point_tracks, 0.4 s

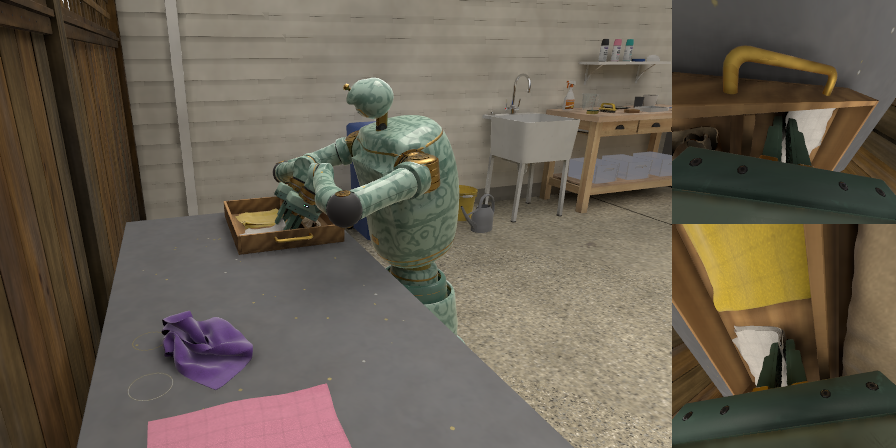R -189 -8 1603, -45 89 7, 82 38 44, 8. L -152 25 1505, -51 84 20, -81 -40 -43, 7. Base. Camera 563, 0 -94 -33
0: (294.9, 188.7, 1.595)
1: (275.5, 219.0, 1.597)
2: (282.6, 222.1, 1.609)
10: (305.8, 198.9, 1.482)
11: (283.4, 229.3, 1.500)
12: (290.6, 232.6, 1.511)
base: (0.000, 0.000, 0.000)

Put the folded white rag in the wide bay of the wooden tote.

0: (295.0, 188.8, 1.595)
1: (275.3, 218.8, 1.596)
2: (282.8, 222.2, 1.609)
10: (306.0, 199.1, 1.482)
11: (283.3, 229.4, 1.500)
12: (290.9, 232.8, 1.512)
